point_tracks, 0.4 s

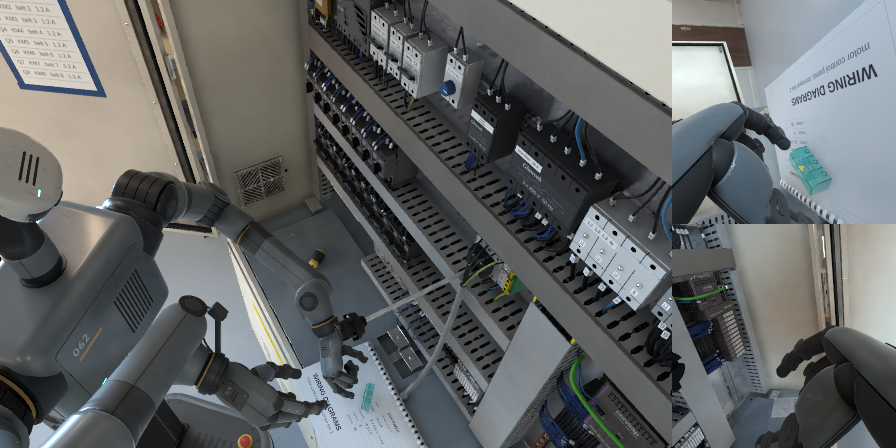R -50 269 841, 72 17 67, 50 54 -68, 40, tips 16 8 123, 27 85 125, 6 44 75, -13 41 67. L 49 359 1236, 74 53 41, 29 -81 51, 47, tips 16 -3 124, 27 -90 125, 6 -43 74, -13 -40 66. Camera 1974, -2 -64 -77
0: (240.7, 394.8, 0.761)
1: (295.6, 377.1, 0.862)
2: (312.8, 405.2, 0.821)
3: (0.016, 0.008, 0.123)
4: (0.027, 0.085, 0.125)
5: (0.006, 0.044, 0.075)
6: (-0.013, 0.041, 0.067)
10: (317.4, 353.8, 1.186)
11: (359.8, 362.0, 1.253)
12: (352.0, 389.3, 1.219)
13: (0.016, -0.003, 0.124)
14: (0.027, -0.090, 0.125)
15: (0.006, -0.043, 0.074)
16: (-0.013, -0.040, 0.066)

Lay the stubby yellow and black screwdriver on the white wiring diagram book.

0: (240.9, 395.0, 0.761)
1: (295.7, 377.2, 0.862)
2: (313.0, 405.6, 0.821)
10: (310.1, 333.8, 1.203)
11: (353.1, 339.6, 1.270)
12: (339.6, 364.8, 1.261)
13: (0.016, -0.002, 0.124)
15: (0.006, -0.044, 0.074)
